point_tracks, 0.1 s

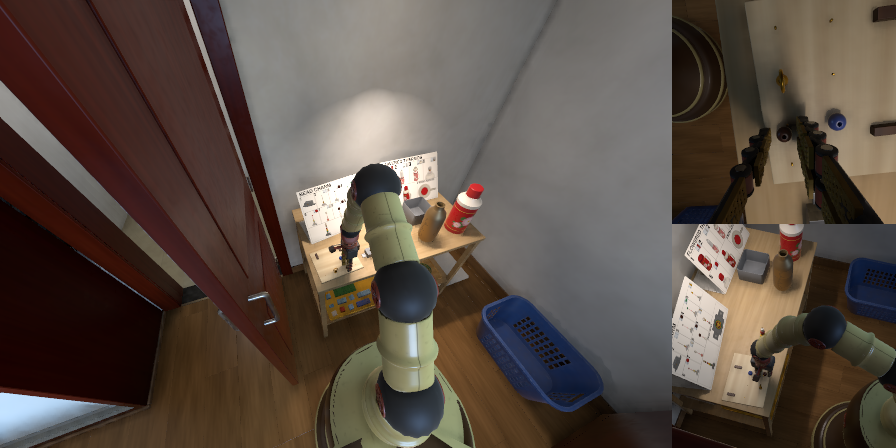R 58 205 1115, 0 68 74, -33 -70 64, 31. Camera 1001, 0 -68 -74
0: (347.7, 250.0, 1.027)
1: (348.6, 268.4, 1.099)
2: (344.9, 260.1, 1.132)

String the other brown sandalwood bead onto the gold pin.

0: (347.7, 251.1, 1.033)
1: (348.5, 269.2, 1.105)
2: (344.9, 260.9, 1.138)
